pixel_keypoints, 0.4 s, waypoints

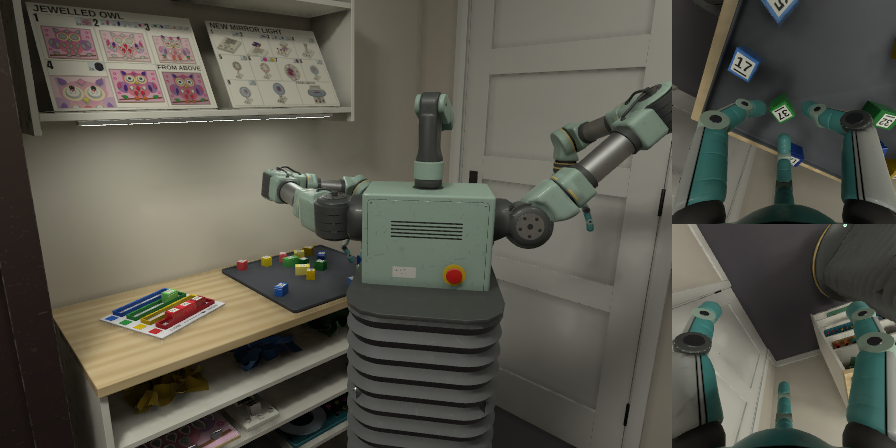R 626 4 1345, 1 97 25, -98 -4 19, 142, tips 0 -82 147, 71 41 147, -71 41 147. L 83 115 1621, 1 97 25, -97 7 -23, 46, tips 0 31 147, 27 -16 147, -27 -15 147. Base. Camera 584, -1 -97 -25

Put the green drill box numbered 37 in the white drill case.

R725438500751503500690499500 L523504505515555505530553504t500500500i500500500m500500500 B500500500
